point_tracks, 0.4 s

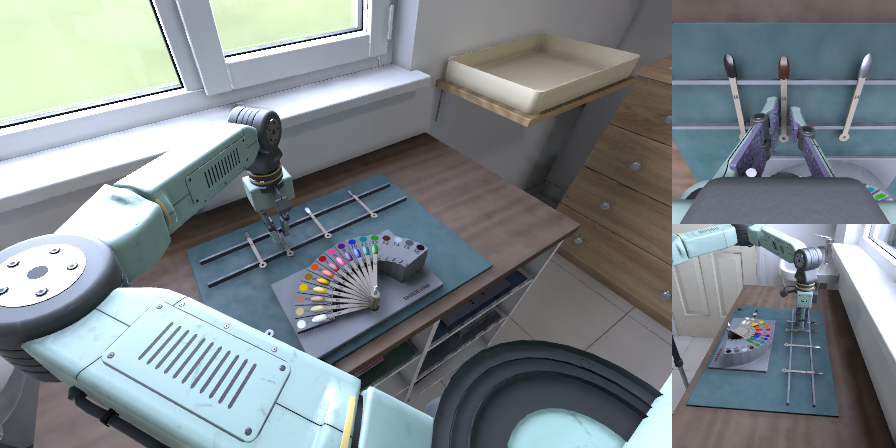R -127 15 698, 4 71 70, 86 -38 34, 14. Base. Camera 546, -3 -71 -70
0: (268.2, 187.1, 0.613)
1: (271.1, 232.5, 0.692)
2: (285.3, 226.7, 0.703)
base: (0.000, 0.000, 0.000)

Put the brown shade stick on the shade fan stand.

0: (269.1, 191.0, 0.620)
1: (271.8, 235.5, 0.699)
2: (285.9, 229.7, 0.710)
